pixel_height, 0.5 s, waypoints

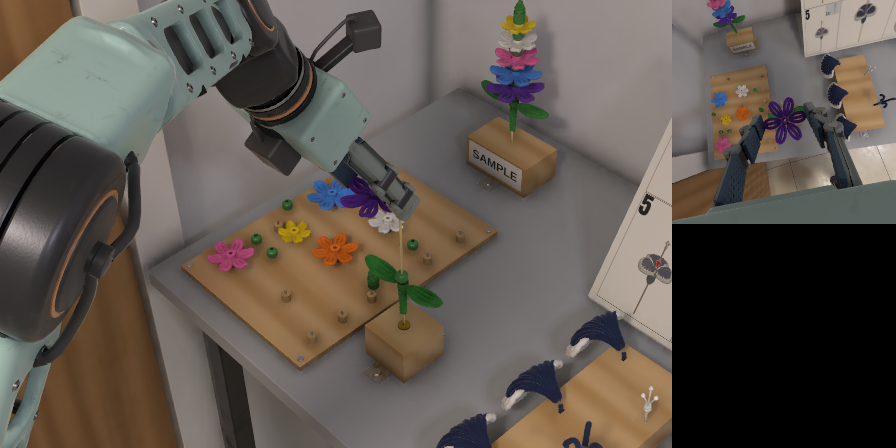R -4 659 801, 37 85 36, 71 -1 -70, 62. Base. Camera 919, -4 66 75, 100 6 0

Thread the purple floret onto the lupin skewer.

R394165258500500500499
